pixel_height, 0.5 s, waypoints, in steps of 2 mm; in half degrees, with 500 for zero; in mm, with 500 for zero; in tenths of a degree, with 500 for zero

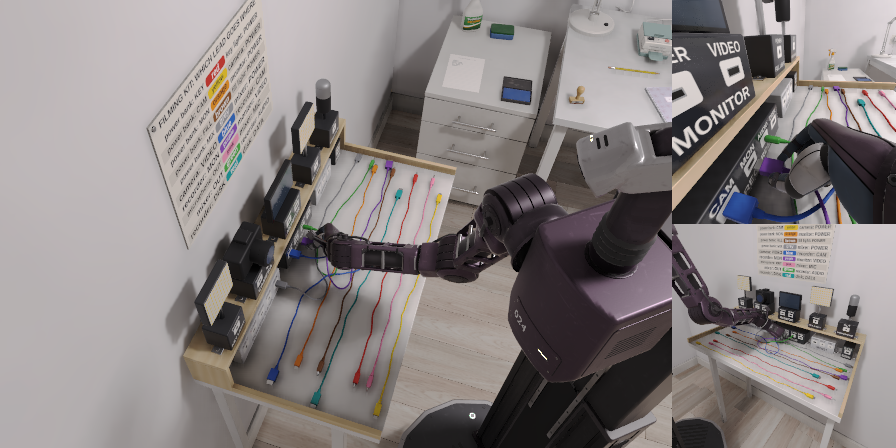R -67 1223 914, -64 74 21, 38 7 92, 7, tips 12 25 104, 13 52 105, 6 38 53, -8 35 48, -17 32 45. Base. Camera 2048, 0 78 62, 100 0 0

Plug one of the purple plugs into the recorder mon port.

R309240413498500502493t502523491i503478490m500500500r500500500l500500500 B500500500
